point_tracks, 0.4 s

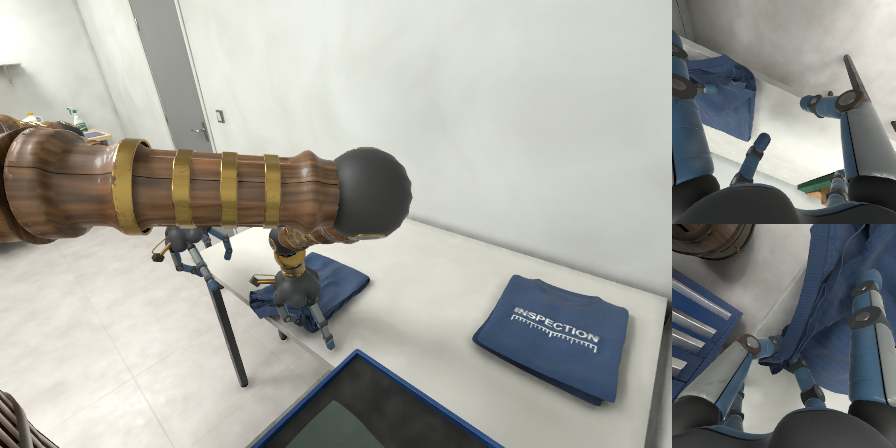R -91 265 933, 8 82 56, 75 -42 51, 2, tips 0 -10 179, 125 0 173, 1 11 180, -118 0 176. L -381 123 1035, 40 74 54, -83 54 -12, 70, tips 0 45 179, 146 0 158, 0 -45 179, -144 0 160. Base. Camera 694, -8 -88 -47
0: (296.1, 286.7, 0.866)
1: (299.3, 319.6, 0.928)
2: (305.6, 315.1, 0.939)
3: (0.000, -0.010, 0.179)
4: (0.125, 0.000, 0.173)
5: (0.001, 0.011, 0.180)
6: (-0.118, 0.000, 0.176)
10: (187.5, 234.9, 0.970)
11: (199.7, 270.6, 1.029)
12: (224.9, 254.6, 1.040)
13: (0.000, 0.045, 0.179)
14: (0.146, 0.000, 0.158)
15: (0.000, -0.045, 0.179)
16: (-0.144, 0.000, 0.160)
base: (0.000, 0.000, 0.000)

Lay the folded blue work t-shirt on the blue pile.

0: (301.6, 281.3, 0.863)
1: (299.0, 315.2, 0.922)
2: (305.4, 312.4, 0.932)
3: (0.000, 0.014, 0.163)
4: (0.129, 0.000, 0.171)
5: (0.000, -0.024, 0.154)
6: (-0.117, 0.000, 0.177)
10: (189.0, 248.0, 0.956)
11: (204.7, 282.3, 1.019)
12: (228.5, 263.8, 1.029)
16: (-0.147, 0.000, 0.157)
